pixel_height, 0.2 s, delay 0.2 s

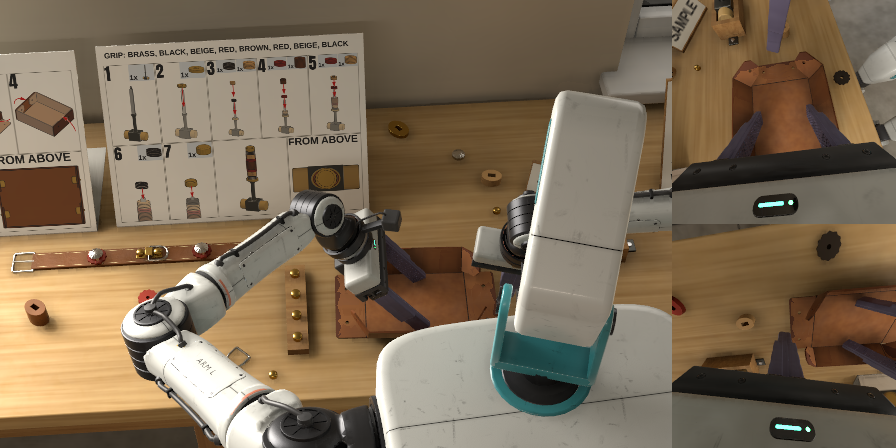R 241 1366 999, 1 96 29, -98 -5 20, 0. L 103 1388 995, 58 82 1, 2 0 -100, 82. Base. Camera 1407, -1 77 64, 100 2 0

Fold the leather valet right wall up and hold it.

R511287040506475493501 L416299015500500501501 B500500500
